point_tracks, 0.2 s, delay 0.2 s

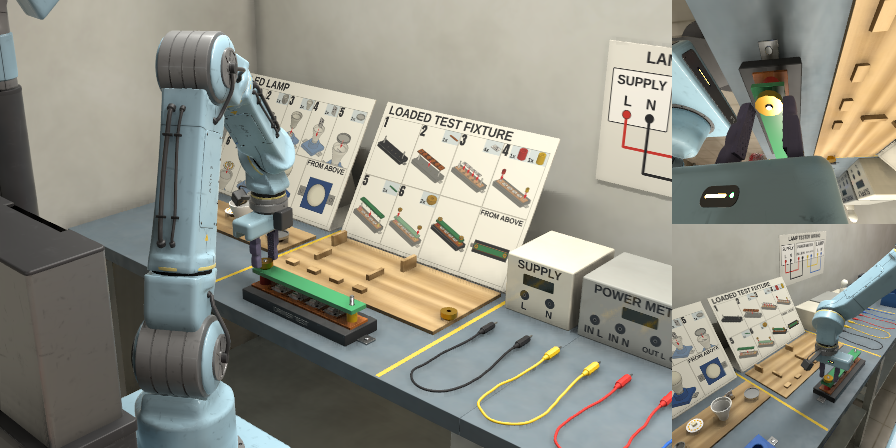R -119 54 1647, 1 93 37, 59 -31 74, 34. Camera 736, -1 -93 -37
0: (267.3, 190.7, 1.602)
1: (260.1, 257.4, 1.627)
2: (279.3, 247.7, 1.667)

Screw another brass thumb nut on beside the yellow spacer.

0: (290.3, 184.6, 1.580)
1: (286.5, 253.6, 1.600)
2: (297.6, 241.6, 1.650)
